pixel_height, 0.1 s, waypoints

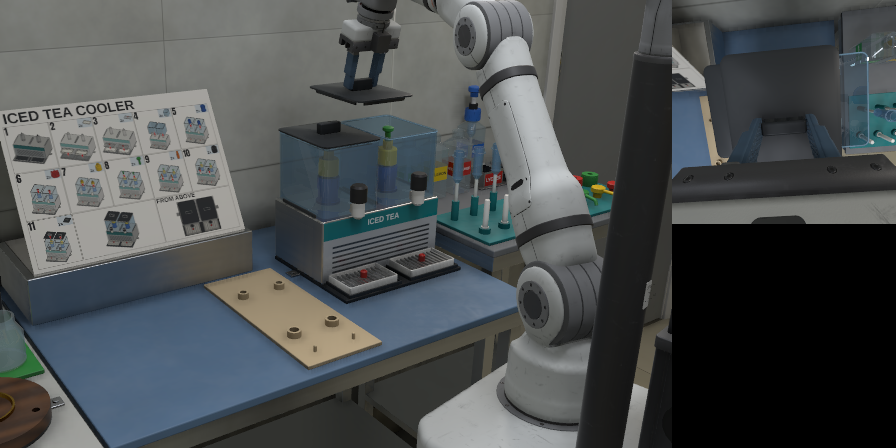R 56 303 1612, -15 97 21, 82 0 57, 49. Camera 691, 1 35 94, 100 -2 0

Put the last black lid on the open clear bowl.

R374079386500501500491
